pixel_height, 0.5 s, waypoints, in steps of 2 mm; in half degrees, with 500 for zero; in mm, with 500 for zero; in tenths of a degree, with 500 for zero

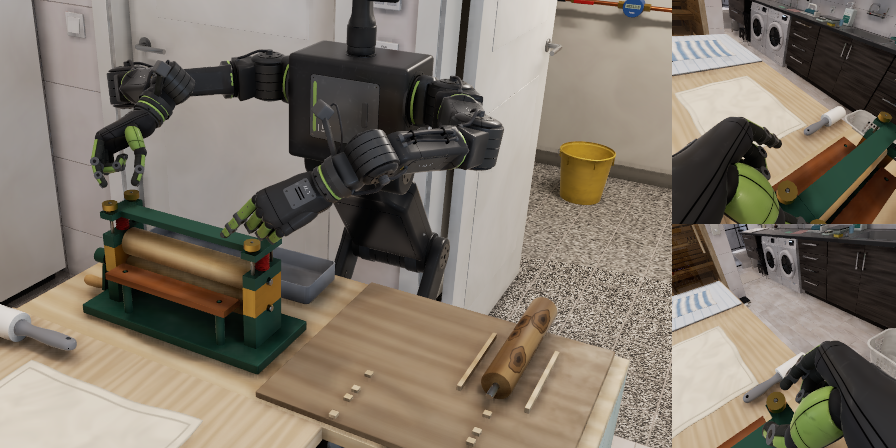R -365 540 1312, 15 71 -69, -98 0 -21, 24, tips 15 20 125, 15 74 126, 7 43 74, -10 40 66, -22 39 59. L -110 538 1144, -45 72 52, 76 0 65, 61, tips 15 4 125, 15 -101 125, 6 -44 69, -10 -42 61, -22 -40 55. Base. Camera 1648, 1 42 91, 100 -3 0

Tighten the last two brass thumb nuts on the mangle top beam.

R129177550499457499499t500500500i500500499m500500500r500500500l500500500 L290210564488459479511t500509498i500496498m500501506r500501505l501500504 B500500500
